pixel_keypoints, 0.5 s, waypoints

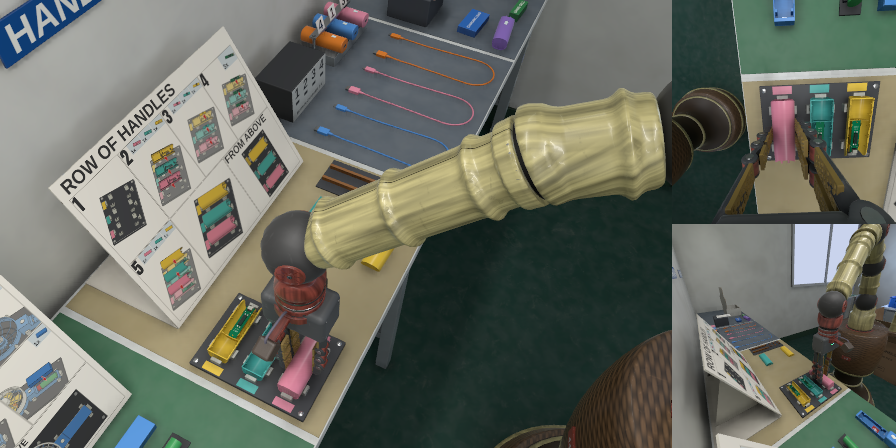R -48 197 885, -2 62 79, -89 -36 26, 35. Camera 864, 2 -62 -79

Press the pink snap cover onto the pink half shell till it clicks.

R466637502486711500448683503
